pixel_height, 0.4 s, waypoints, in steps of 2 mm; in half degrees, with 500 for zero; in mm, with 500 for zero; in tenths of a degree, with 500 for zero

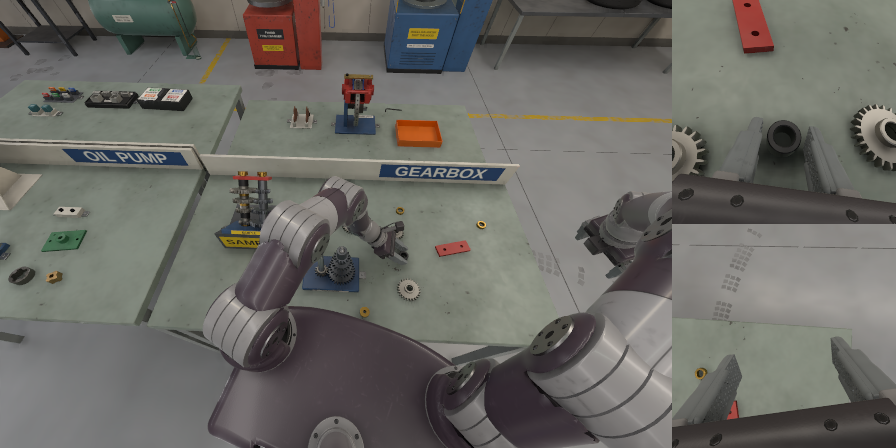R 631 568 288, 44 89 9, 20 1 -98, 94. L 235 838 420, 73 66 -15, -20 -1 -98, 44. Base. Camera 1679, 0 84 55, 100 0 0

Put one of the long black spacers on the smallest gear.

R598253555 L402254422500500500456 B500500500
